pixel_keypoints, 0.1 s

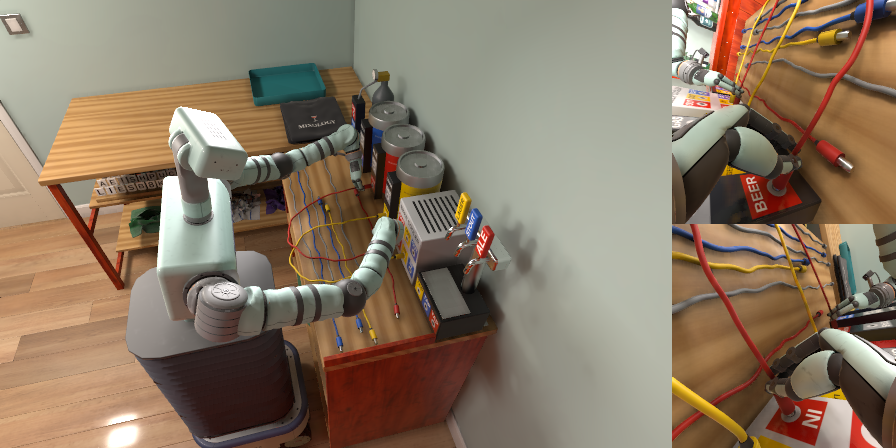R 166 71 1409, 36 57 74, -43 -60 68, 2, tips 14 30 106, 22 44 106, 7 45 106. L 98 -143 1609, 36 60 72, 0 -77 64, 1, tips 13 -30 105, 21 -43 106, 5 -45 105. Base. Camera 1114, -1 -69 -72

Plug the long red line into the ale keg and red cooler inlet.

R540499501551529504550527499t501525490i495487495m497488494 L516411500526442498526444502t504466480i494517491m498516490 B500500500
